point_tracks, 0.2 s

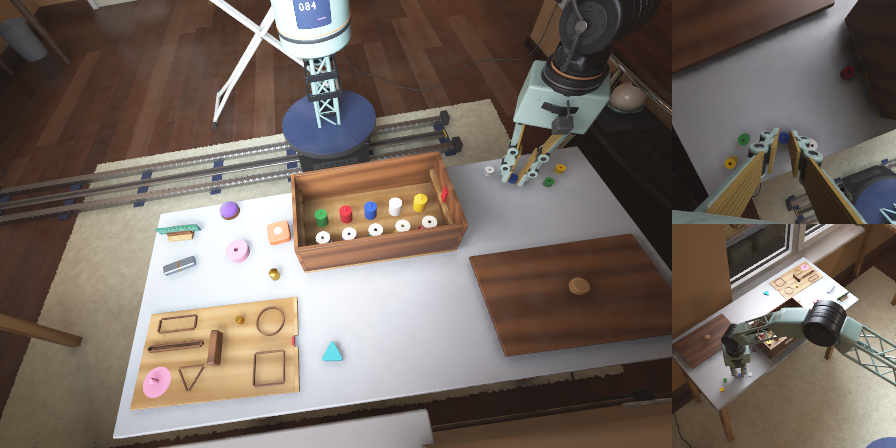R 414 -117 730, 10 53 84, -91 -29 29, 20. Camera 1363, -10 -53 -84
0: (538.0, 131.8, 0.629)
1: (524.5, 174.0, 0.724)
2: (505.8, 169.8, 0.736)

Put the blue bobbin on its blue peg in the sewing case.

0: (538.0, 131.5, 0.629)
1: (522.7, 173.5, 0.725)
2: (507.7, 170.1, 0.735)
